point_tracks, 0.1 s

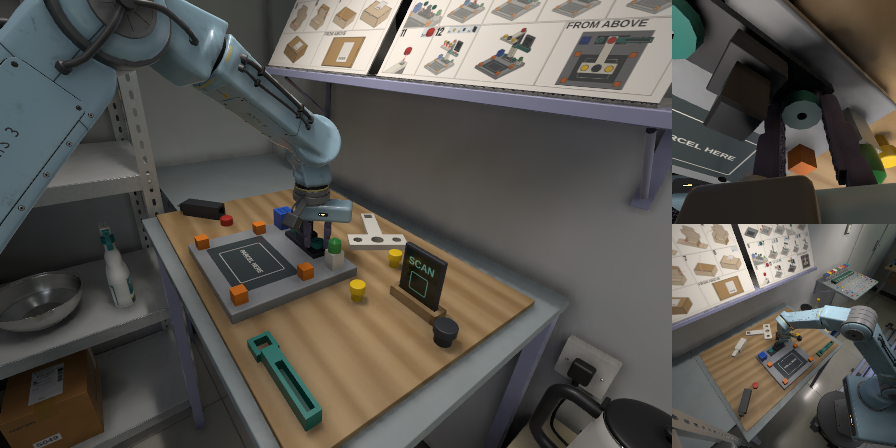R -50 34 667, -4 89 44, 100 7 -5, 26. Camera 392, 5 -89 -44
0: (310.7, 182.9, 0.614)
1: (298.6, 238.9, 0.669)
2: (321.3, 240.6, 0.666)

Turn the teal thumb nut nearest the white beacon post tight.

0: (310.4, 183.3, 0.612)
1: (294.4, 240.6, 0.662)
2: (324.8, 240.0, 0.669)
